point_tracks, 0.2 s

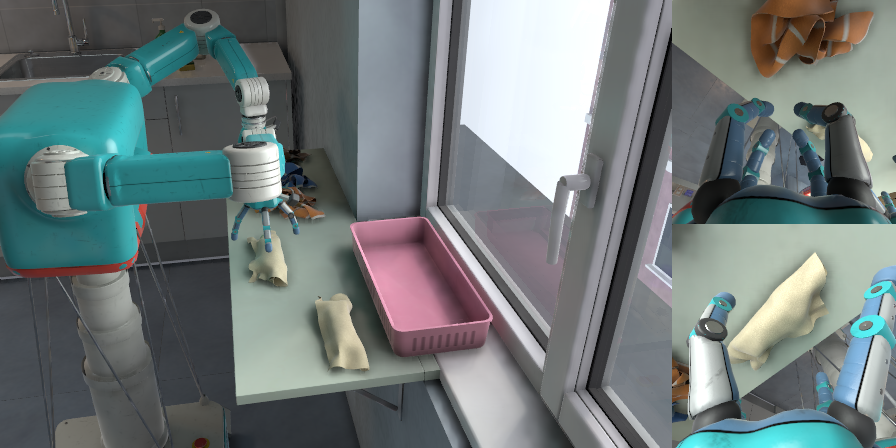R -162 20 1410, 1 89 46, -98 9 -15, 126, tips 0 -70 123, 96 0 108, 0 71 124, -95 0 109. L -208 -135 1606, -1 89 47, 99 -7 15, 34, tips 0 24 123, 24 0 123, 0 -24 123, -24 0 123. Base. Camera 768, -1 -88 -47
0: (261.3, 183.9, 1.355)
1: (296.2, 228.9, 1.422)
2: (232.5, 234.7, 1.399)
3: (0.000, -0.070, 0.123)
4: (0.096, 0.000, 0.108)
5: (0.000, 0.071, 0.124)
6: (-0.095, 0.000, 0.109)
10: (253.1, 127.4, 1.550)
11: (266.0, 170.7, 1.610)
12: (245.2, 172.0, 1.602)
13: (0.000, 0.024, 0.123)
14: (0.024, 0.000, 0.123)
15: (0.000, -0.024, 0.123)
16: (-0.024, 0.000, 0.123)
base: (0.000, 0.000, 0.000)

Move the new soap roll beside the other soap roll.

0: (261.8, 184.0, 1.357)
1: (292.4, 229.3, 1.423)
2: (237.5, 234.3, 1.403)
3: (0.000, -0.058, 0.123)
4: (0.097, 0.000, 0.108)
5: (0.000, 0.060, 0.124)
6: (-0.097, 0.000, 0.109)
10: (253.1, 127.4, 1.550)
11: (266.1, 170.7, 1.610)
12: (245.1, 171.9, 1.602)
